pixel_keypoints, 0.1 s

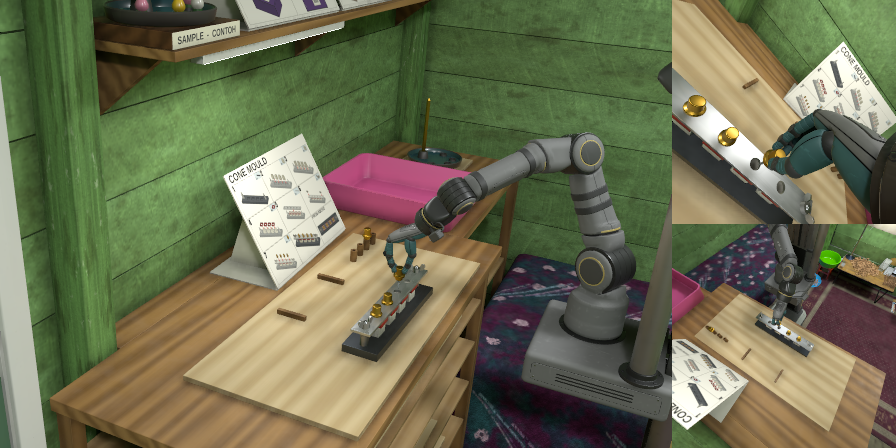R 139 96 1641, -5 92 39, -90 -21 39, 11, tips 11 26 105, 18 48 106, 3 51 105. Base. Camera 854, 5 -92 -39

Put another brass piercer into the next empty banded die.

R566489500566566501557562498t502512496i499491497m500496498 B500500500
